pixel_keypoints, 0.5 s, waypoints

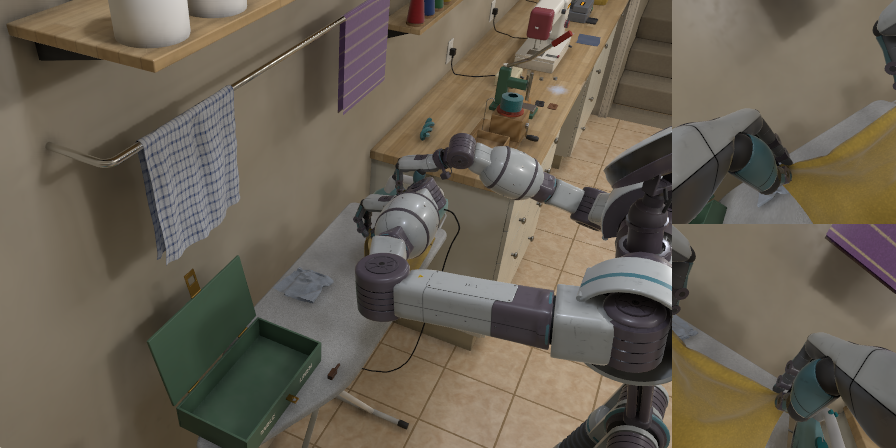R 211 -105 2103, -25 71 66, -85 -48 20, 0, tips 21 43 153, 32 58 154, 6 57 153. L 99 19 1929, -24 72 65, 85 48 -21, 0, tips 20 -47 153, 29 -64 155, 6 -63 153. Base. Camera 2210, 2 -81 -59

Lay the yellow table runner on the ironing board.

R549410525541454524535450524t503524491i496486494m501495498 L515465528508512527503507527t504477491i500517493m499503499 B500500500
